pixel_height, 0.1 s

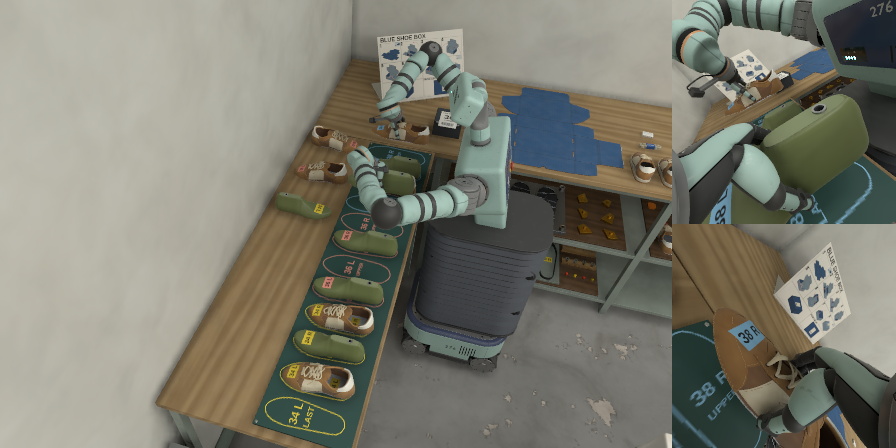R 270 1230 1720, 28 96 -8, 29 0 96, 54, tips 13 7 105, 18 75 106, 3 73 106. L 188 1231 1411, 33 94 -11, -29 -1 -96, 61, tips 13 -4 105, 17 -76 105, 3 -78 105. Base. Camera 1348, 1 72 70, 100 -1 0

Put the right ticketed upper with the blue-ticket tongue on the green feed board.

R399134108500500500486t500506500i500496500m500498500 L383184108500500500485t503463493i499525497m501512499 B500500500
